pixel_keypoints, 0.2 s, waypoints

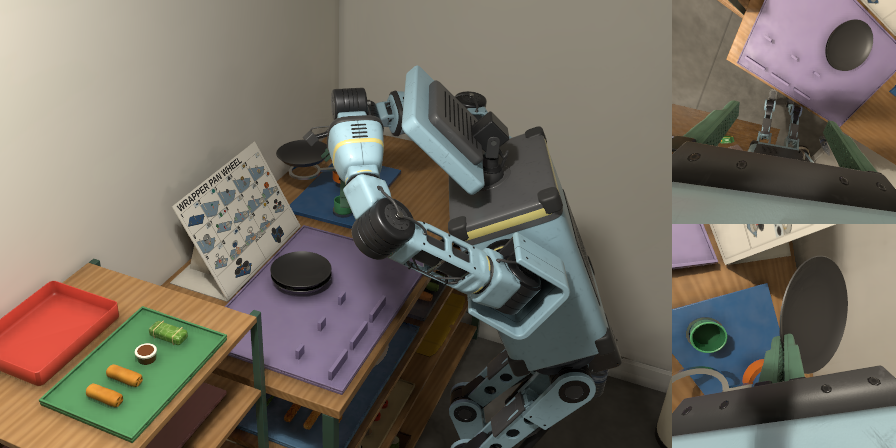R -28 -209 2508, -57 50 65, -70 -71 -6, 4. L 26 -80 1850, -1 84 54, 10 -54 84, 110. Base. Camera 2193, 0 -84 -54

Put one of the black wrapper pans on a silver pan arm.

R513359519492394519489389519 L511376500 B500500500
